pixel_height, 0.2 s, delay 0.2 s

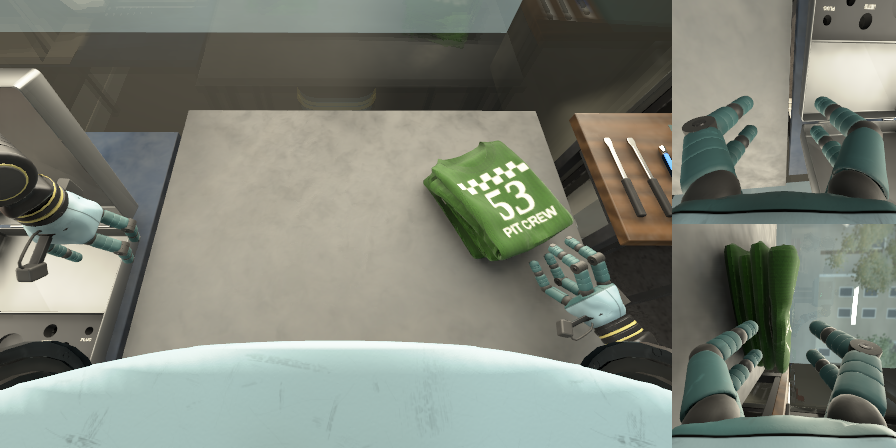R 410 574 211, -40 9 91, -3 -100 8, 53, tips 18 -35 131, 19 34 131, -19 34 131, -19 -34 131. L -376 486 195, -8 100 0, -100 -8 0, 63, tips 19 40 131, 19 -40 131, -19 -40 131, -19 40 131. Base. Head 0 64. Camera 658, 0 90 44, 100 0 0

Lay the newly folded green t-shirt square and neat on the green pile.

R550252085500503500501i500500500m500500500r500500500 L103245172500500500501t500500500i500500500m500500500r500500500 B500500500
